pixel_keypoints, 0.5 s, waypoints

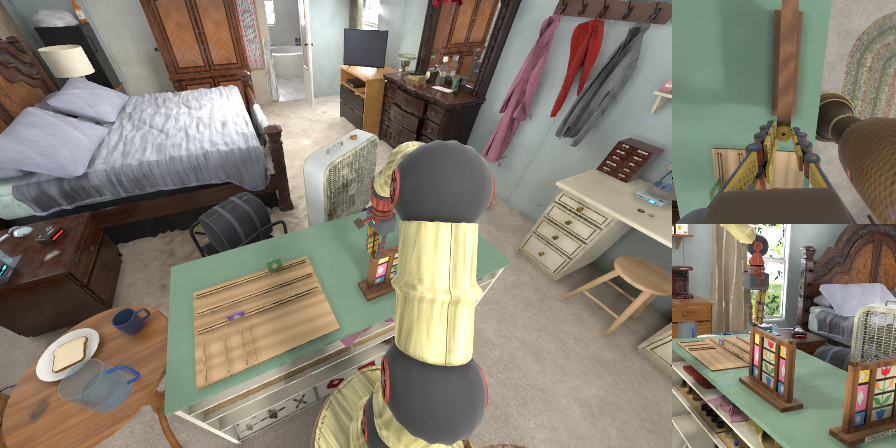R 139 93 900, 0 72 69, 48 60 -63, 24. Base. Camera 950, 0 -72 -69

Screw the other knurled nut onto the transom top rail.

R542502502540536493537541511 B500500500
